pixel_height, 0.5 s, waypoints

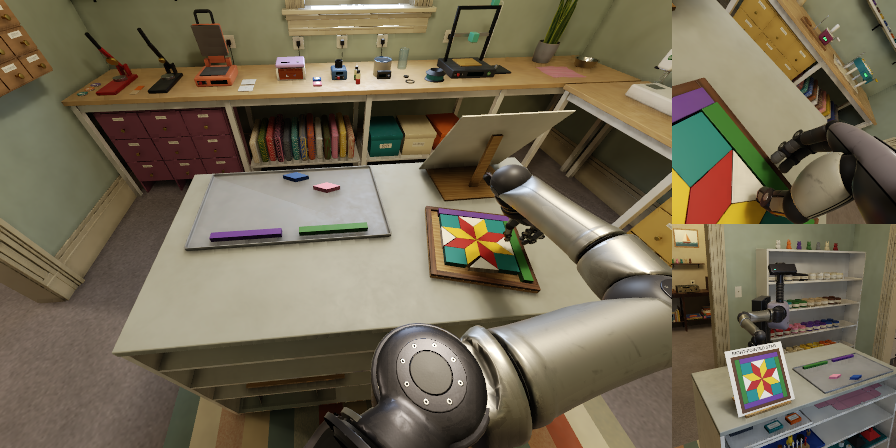R 446 496 412, 1 100 0, 99 -1 -12, 25, tips 12 21 104, 20 58 105, 5 58 105, -9 36 48. Base. Head -50 47. Camera 556, 0 73 68, 100 0 0

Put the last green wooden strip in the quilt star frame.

R456225078500435501508t500495500i500503500m500503500r500498506 B500500500
